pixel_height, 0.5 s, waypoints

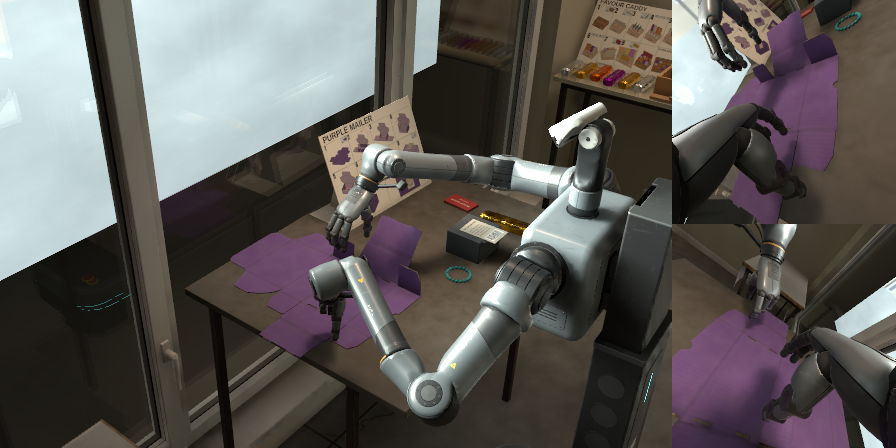R 45 1117 1733, 0 100 0, -73 0 -69, 78, tips 17 -1 124, 28 92 125, 6 95 125, -17 95 121. L -3 1204 1498, 0 100 -3, -2 -3 -100, 50, tips 17 1 124, 27 -86 121, 6 -44 75, -13 -40 67. Camera 1263, 0 53 85, 100 0 0

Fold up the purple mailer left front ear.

R348259082500491500495t500502500i500499500m500496500r500497500 L335328038502500500483t500490492i500507489m500501500r500500500
